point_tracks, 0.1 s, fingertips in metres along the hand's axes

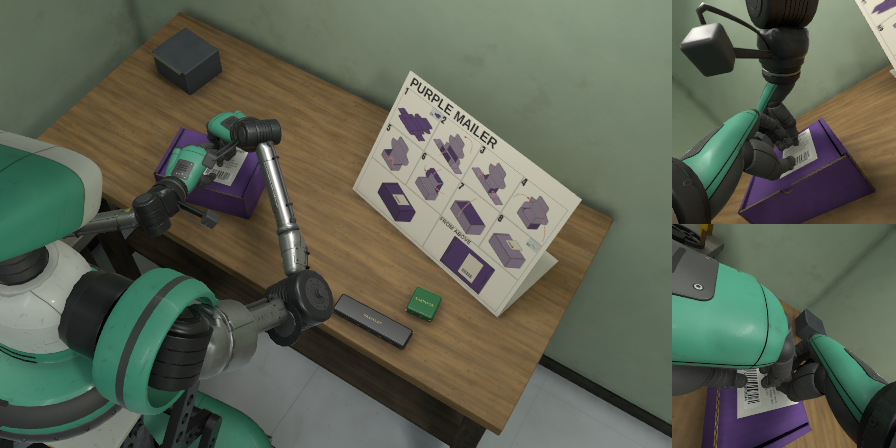R -238 -152 1537, -11 43 90, -62 -73 28, 6, tips 15 37 124, 21 58 126, 4 57 125, -12 58 122, -28 61 109. L -252 -113 1489, 20 0 98, -27 96 5, 14, tips 15 -32 125, 24 -61 125, 7 -61 126, -10 -40 66, -21 -39 59. Base. Camera 2103, 0 -54 -84
0: (221.0, 119.7, 1.429)
1: (226.5, 155.6, 1.533)
2: (219.5, 147.1, 1.540)
3 thumb: (0.015, 0.037, 0.124)
4 index: (0.021, 0.058, 0.126)
5 middle: (0.004, 0.057, 0.125)
6 ring: (-0.012, 0.058, 0.122)
7 little: (-0.028, 0.061, 0.109)
10: (189.4, 163.0, 1.372)
11: (210.2, 176.1, 1.490)
12: (214.5, 159.9, 1.488)
13 thumb: (0.015, -0.032, 0.125)
14 index: (0.024, -0.061, 0.125)
15 middle: (0.007, -0.061, 0.126)
16 ring: (-0.010, -0.040, 0.066)
17 little: (-0.021, -0.039, 0.059)
base: (0.000, 0.000, 0.000)

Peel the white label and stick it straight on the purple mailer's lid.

0: (221.8, 121.3, 1.434)
1: (228.1, 158.0, 1.537)
2: (219.5, 147.6, 1.546)
3 thumb: (0.013, 0.031, 0.125)
4 index: (0.021, 0.058, 0.125)
7 little: (-0.028, 0.060, 0.109)
10: (189.7, 163.1, 1.373)
11: (210.3, 176.3, 1.491)
12: (214.6, 160.2, 1.490)
15 middle: (0.007, -0.061, 0.125)
